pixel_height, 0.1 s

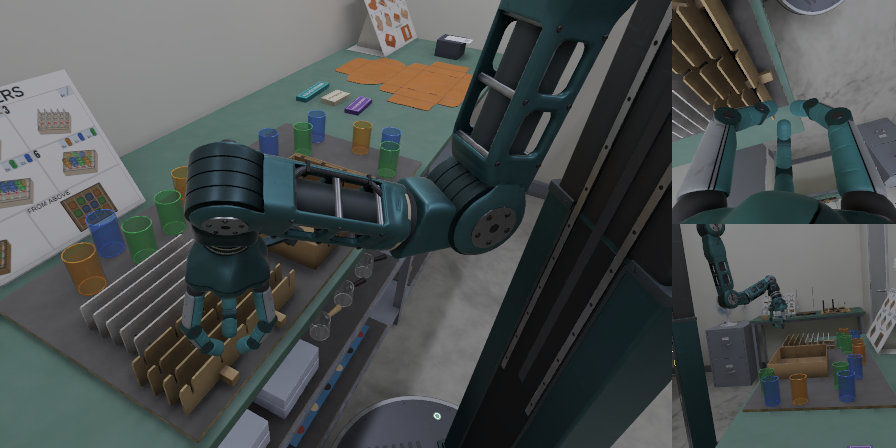R -109 441 338, -5 98 -17, 22 -15 -96, 19, tips 0 -18 153, 15 9 152, -15 9 152. Base. Camera 569, 3 61 79, 100 -5 0

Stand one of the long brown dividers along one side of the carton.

R231336129500500501501t500500500i501500500m500500500 B505500498
